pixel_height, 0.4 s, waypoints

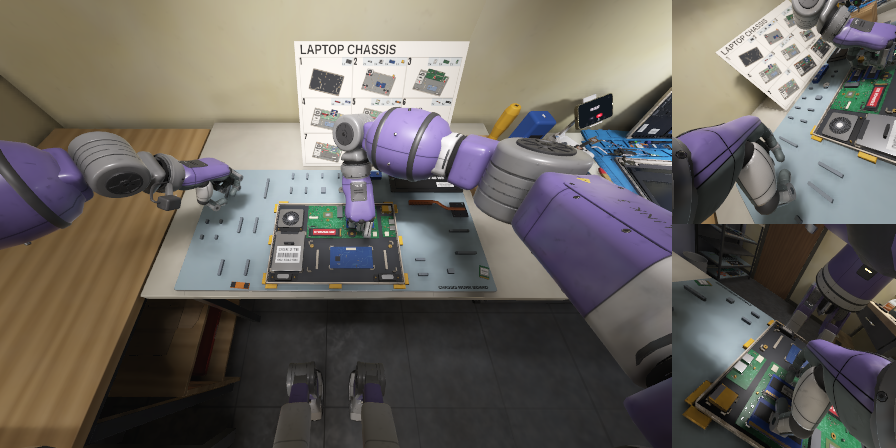R 69 494 287, 6 100 4, 4 4 -100, 15, tips 17 27 107, 18 67 107, 6 45 65, -10 43 57. L -250 427 312, 0 100 0, -50 0 -87, 5, tips 18 -32 106, 18 -62 108, 7 -43 74, -10 -40 66. Base. Head 0 60. Camera 511, 0 87 50, 100 0 0

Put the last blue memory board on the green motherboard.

R362223014500500500485t500504499i501495498m500500499r500500499 L228199084500500500499t500500500i500500500m500500500r500501499 B500500500 E495497
